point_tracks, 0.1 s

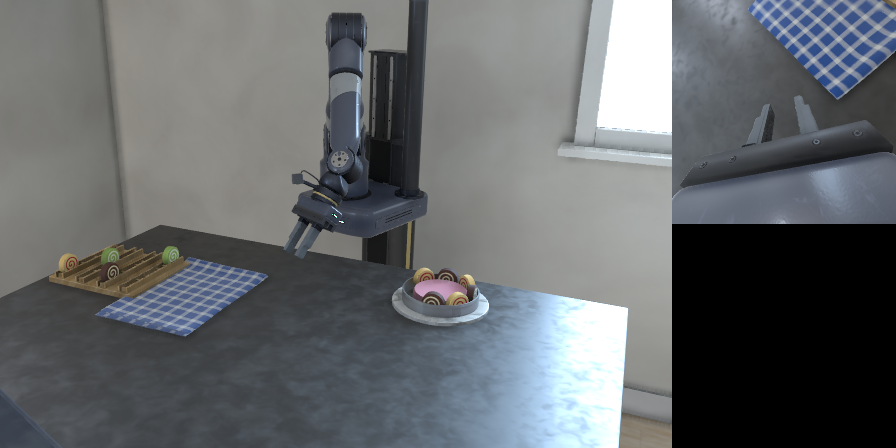R -91 58 1458, -50 86 -13, -63 -26 73, 32. Base. Camera 1376, 1 -94 -33
0: (321.1, 203.3, 1.473)
1: (301.1, 252.4, 1.439)
2: (287.5, 245.6, 1.477)
base: (0.000, 0.000, 0.000)

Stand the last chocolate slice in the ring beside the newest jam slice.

0: (296.0, 202.2, 1.476)
1: (276.9, 251.3, 1.439)
2: (263.4, 245.4, 1.476)
